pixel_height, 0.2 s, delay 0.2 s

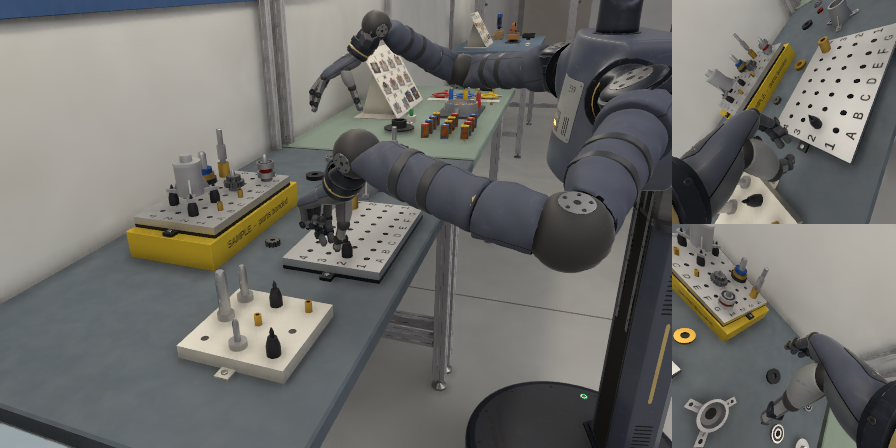R -10 283 1410, 0 100 0, -99 0 12, 96, tips 15 -12 123, 21 106 124, 4 106 125, -13 107 122, -28 104 102. L -24 413 869, -2 100 4, 53 4 -85, 16, tips 15 -33 123, 23 -65 125, 6 -64 124, -10 -40 65, -22 -39 59. Base. Camera 504, -2 40 92, 100 4 0

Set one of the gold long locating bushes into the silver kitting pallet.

R336106221t500500500i500500500m500500500r500500500l500500500 L312272076497514499506t499505502i501499501m500499502r500499501l500500500 B500500500
